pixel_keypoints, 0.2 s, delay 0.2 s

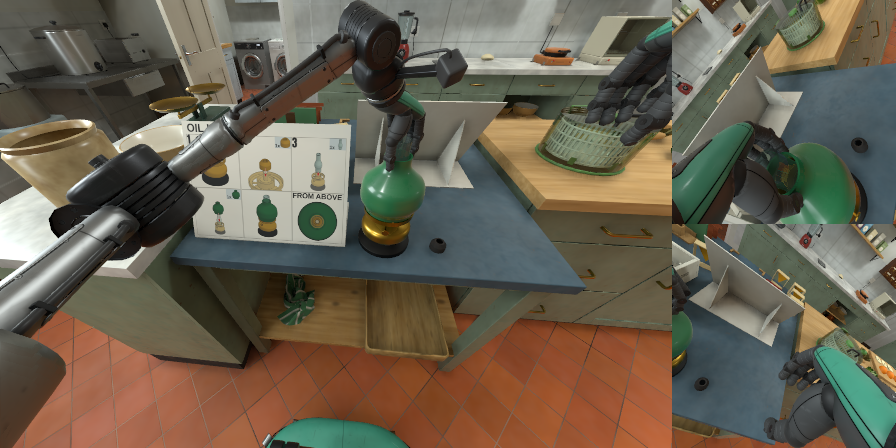R 360 -130 287, 1 71 70, 24 -68 69, 51, tips 15 14 125, 21 80 126, 4 80 126, -12 80 122, -27 82 109. L 128 -132 447, 3 72 70, -69 52 -50, 51, tips 15 -15 124, 21 -80 126, 4 -82 126, -13 -73 122, -27 -75 109. Base. Head 5 37. Camera 461, -1 -72 -69

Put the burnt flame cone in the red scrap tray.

R781252750724412701703381666t500500500i500500500m500500500r500500500 L575293489550409482574385500t500510500i499490500m500492500r500486500l500488500 B500500500
